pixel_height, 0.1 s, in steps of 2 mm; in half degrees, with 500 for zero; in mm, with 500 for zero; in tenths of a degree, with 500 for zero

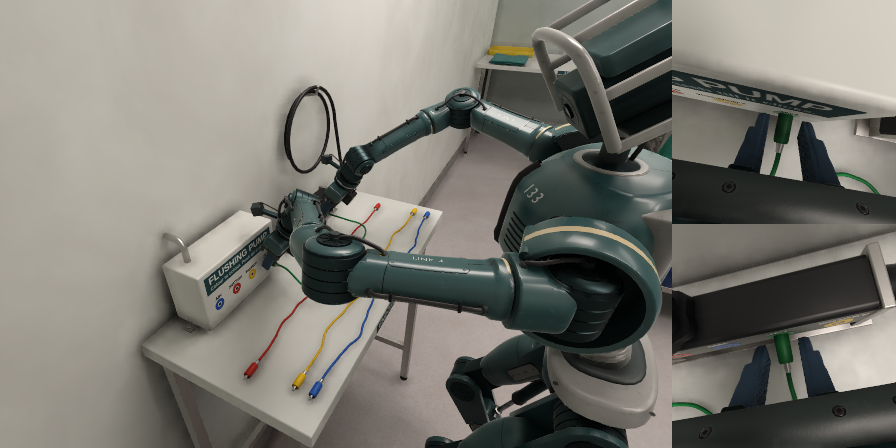R -38 598 990, -45 86 23, 46 0 89, 30. L -165 598 759, -43 87 24, 47 0 88, 30. Base. Camera 1508, -1 55 84, 100 1 0

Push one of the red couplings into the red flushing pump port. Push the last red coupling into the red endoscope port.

R327208458500500500504 L273257459500500500504 B500500500
